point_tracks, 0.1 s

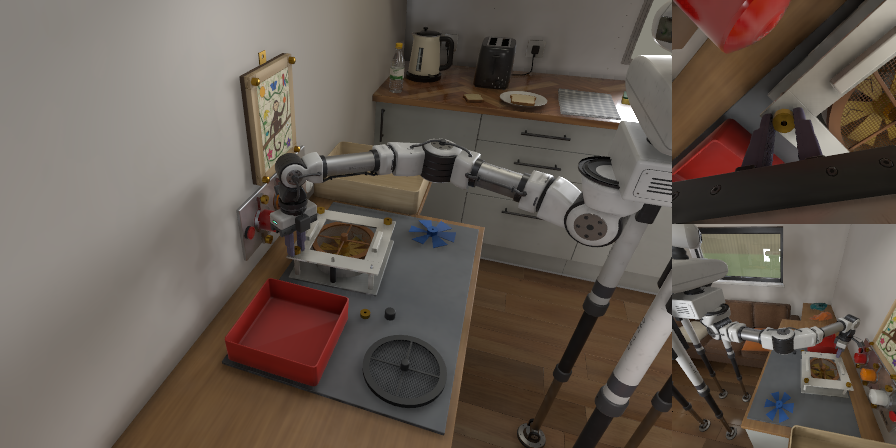R -103 62 1136, 0 83 56, 74 -38 56, 22. Base. Camera 798, 0 -82 -57
0: (292.5, 207.8, 1.068)
1: (288.4, 250.6, 1.124)
2: (301.3, 243.9, 1.148)
base: (0.000, 0.000, 0.000)

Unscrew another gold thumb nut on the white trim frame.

0: (292.9, 207.8, 1.068)
1: (293.5, 249.5, 1.128)
2: (296.5, 245.0, 1.144)
